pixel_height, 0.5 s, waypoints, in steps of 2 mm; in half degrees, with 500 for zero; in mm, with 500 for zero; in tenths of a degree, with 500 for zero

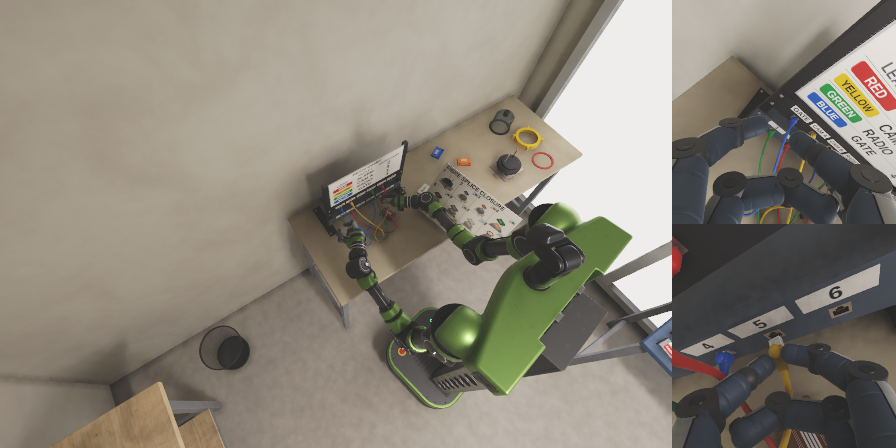R 179 1633 952, -57 63 52, 82 39 43, 0, tips 0 -16 147, 12 6 142, -12 -22 98. L -28 1401 678, -40 55 74, 51 -53 67, 0, tips 0 13 146, 12 -21 146, -12 22 97. Base. Camera 2552, -4 89 45, 100 5 0

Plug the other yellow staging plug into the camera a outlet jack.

R383197460500499500500t500518493i500475483m500500499 L343227576t500500500i500499500m500500500 B500500500
